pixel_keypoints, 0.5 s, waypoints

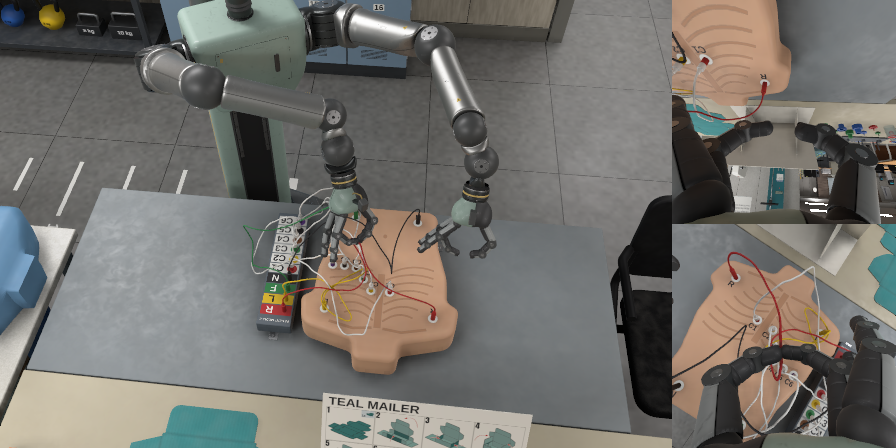R 51 45 1603, 21 92 33, -86 33 -38, 0, tips 0 -11 130, 23 79 144, 0 3 133, -23 79 144. L 303 77 1589, -9 92 37, 98 15 -13, 22, tips 0 21 129, 23 -103 129, 0 -19 131, -23 -103 129. Base. Camera 1571, -2 -59 -81

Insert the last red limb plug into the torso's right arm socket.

R509446493541504506497530481t500450515i500521487m500556513r500524485 L635476500634549500619546500t500500500i500500500m500500500r500500500 B501500500
